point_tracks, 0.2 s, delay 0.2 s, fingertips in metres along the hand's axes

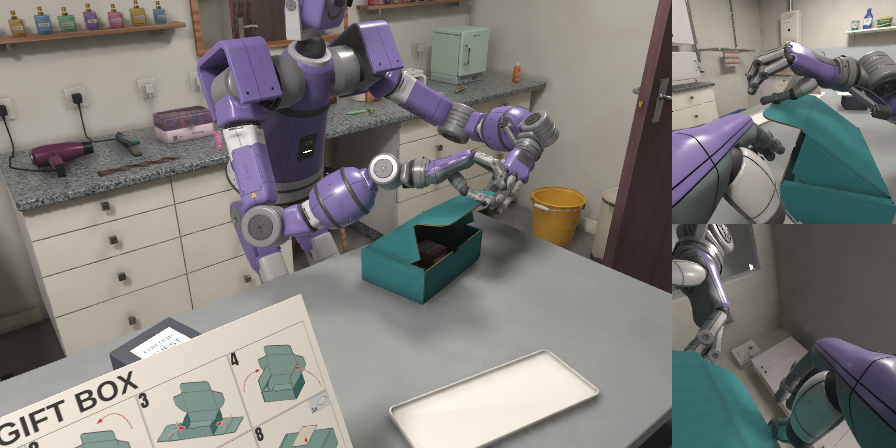R 317 -64 1078, 73 64 -24, 60 -77 -21, 17, tips 15 31 124, 21 63 125, 4 63 125, -12 64 122. L 341 -58 1235, -57 78 28, 17 -22 96, 95, tips 15 8 124, 21 -102 126, 4 -102 125, -12 -102 121. Base. Camera 1467, -3 -90 -44
0: (447.4, 153.9, 1.107)
1: (488.1, 198.1, 1.082)
2: (500.7, 183.4, 1.074)
3 thumb: (0.015, 0.031, 0.124)
4 index: (0.021, 0.063, 0.125)
5 middle: (0.004, 0.063, 0.125)
6 ring: (-0.012, 0.064, 0.122)
10: (519.8, 154.9, 1.202)
11: (482.6, 193.4, 1.290)
12: (487.4, 202.2, 1.180)
13 thumb: (0.015, 0.008, 0.124)
14 index: (0.021, -0.102, 0.126)
15 middle: (0.004, -0.102, 0.125)
16 ring: (-0.012, -0.102, 0.121)
base: (0.000, 0.000, 0.000)

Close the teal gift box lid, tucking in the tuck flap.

0: (447.3, 154.0, 1.107)
1: (487.5, 198.8, 1.082)
2: (501.1, 182.9, 1.073)
3 thumb: (0.016, 0.028, 0.125)
10: (491.7, 150.0, 1.270)
11: (456.3, 193.4, 1.325)
12: (467.5, 189.1, 1.210)
13 thumb: (0.015, 0.008, 0.125)
14 index: (0.021, -0.101, 0.126)
16 ring: (-0.012, -0.103, 0.121)
